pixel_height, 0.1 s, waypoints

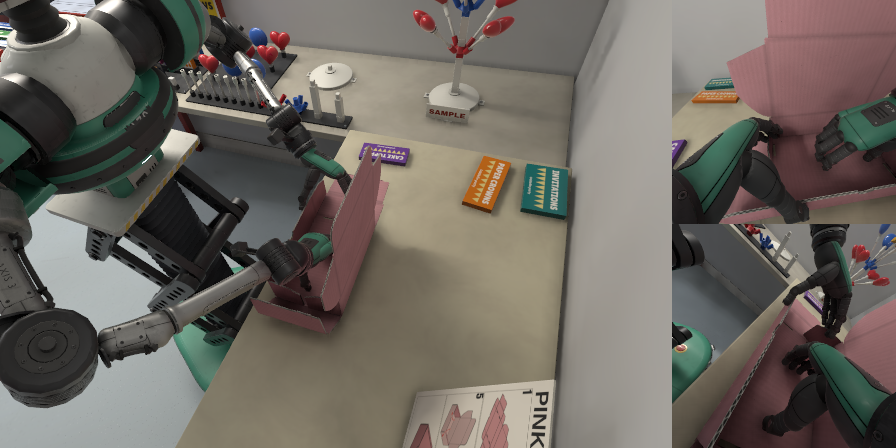R -129 757 461, 5 100 0, 35 -1 94, 80, tips 15 -3 124, 21 92 125, 4 92 125, -13 91 122, -28 92 108. L -95 703 585, -8 81 -57, -98 4 19, 96, tips 15 16 120, 21 -108 123, 7 -107 123, -14 -109 120, -28 -103 103. Base. Camera 773, -9 79 61, 99 11 0

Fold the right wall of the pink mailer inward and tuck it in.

R315270006499500501484t500514501i500494500m500497500r500500500l500500500 L329208067500500501500t500500500i500500500m498498500r501504501l500500500 B500500501
